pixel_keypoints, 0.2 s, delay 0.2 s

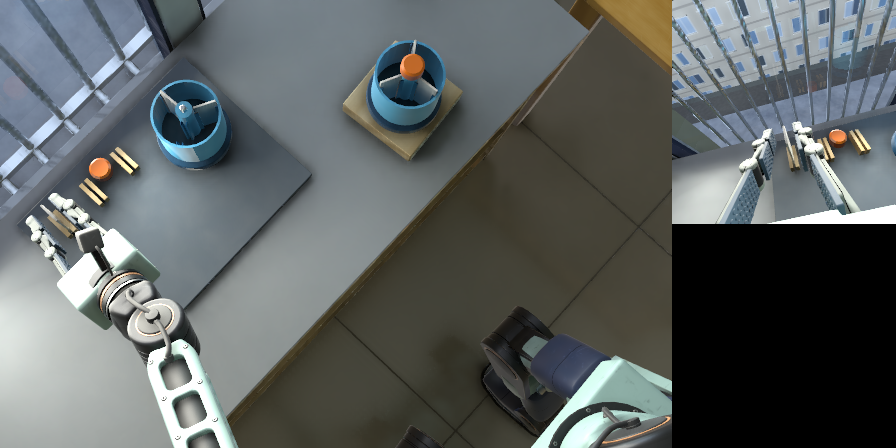R -364 -6 1275, -62 -47 62, 68 -72 13, 28. Base. Camera 2144, 2 -16 -99

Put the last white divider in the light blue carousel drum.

R261560499212499501223483498
